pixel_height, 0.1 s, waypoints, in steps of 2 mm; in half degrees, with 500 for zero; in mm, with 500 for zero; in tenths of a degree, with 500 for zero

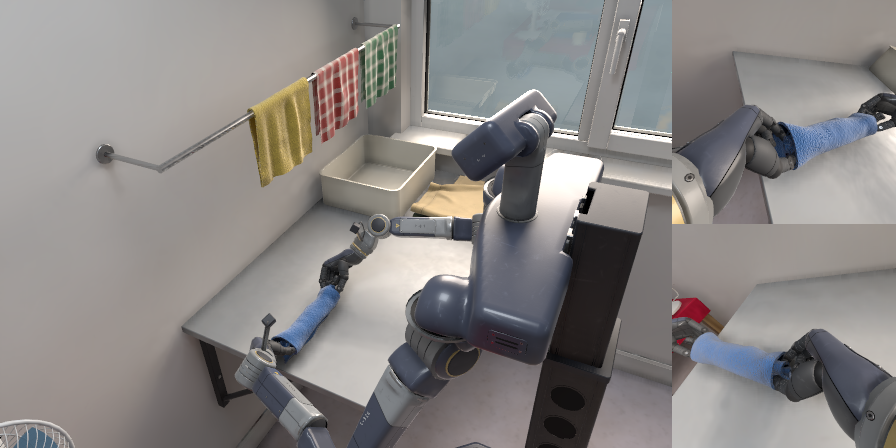R -83 1012 1153, -21 61 -76, -90 19 40, 5, tips 15 32 123, 16 61 124, 7 43 72, -10 40 64, -21 39 58. L -199 1012 956, 56 61 55, 79 -19 -59, 13, tips 14 -26 125, 15 -67 126, 7 -43 74, -10 -40 66, -21 -40 59. Base. Camera 1808, -4 56 83, 100 7 0

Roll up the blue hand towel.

R334285401494507493495t501506499i501494498m500500496r500500497l501501497 L278351401497493493499t501499500i500500500m500500500l500500501 B500500500
